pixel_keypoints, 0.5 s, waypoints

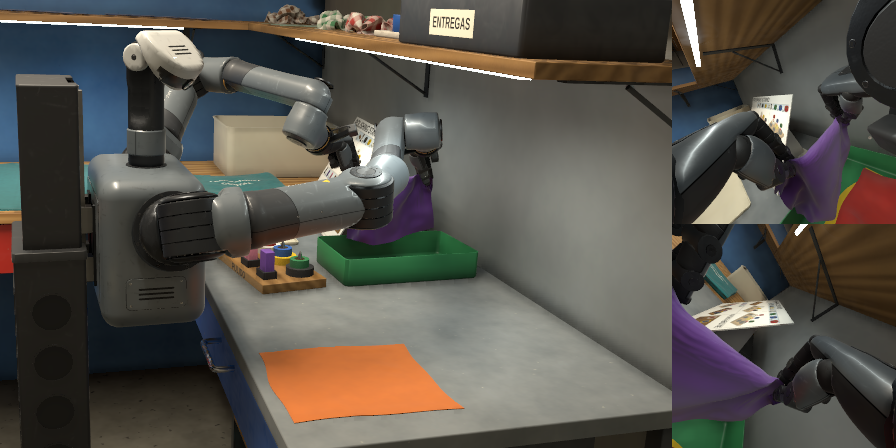R 198 -108 1911, 24 73 64, -8 -64 76, 0, tips 17 36 124, 24 50 125, 6 47 124, -14 43 56. L 41 -104 1859, 39 79 48, -14 57 -81, 0, tips 18 -36 124, 24 -50 125, 6 -45 123, -14 -43 56. Base. Camera 549, 5 -97 -24

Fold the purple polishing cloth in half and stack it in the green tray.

R576370508t505534483i498482491m500485490r500500500 L495367507515440506517431508t503467484i498519491m500514491r500501501 B500500500
